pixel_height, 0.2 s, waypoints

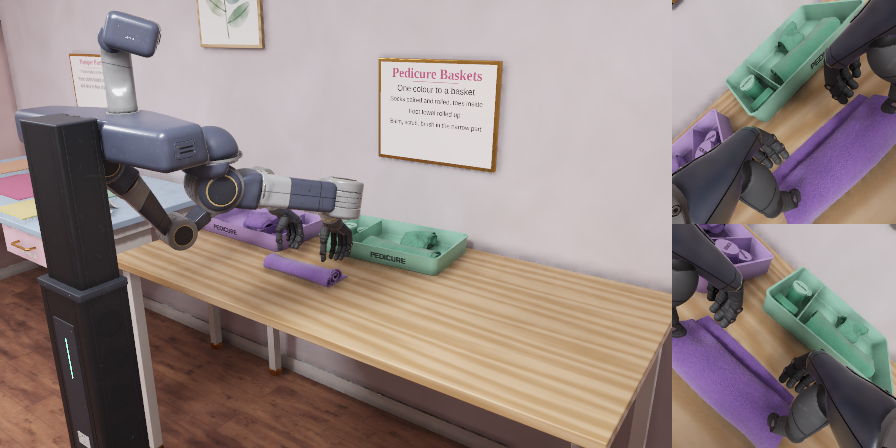R -38 681 1699, -17 97 -17, 45 23 86, 44, tips 15 17 124, 21 76 125, 4 76 125, -13 77 122, -28 79 109. L -166 680 1799, -11 97 -20, -73 -22 -65, 44, tips 15 -17 125, 21 -76 126, 4 -76 125, -12 -77 122, -27 -79 109. Base. Camera 751, -1 32 95, 100 2 0

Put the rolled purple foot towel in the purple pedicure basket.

R326254076506500495501t500500500i500500500m500500500r500500500l500500500 L286243076506500495501t500500500i500500500m500500500r500500500l500500500 B500500500
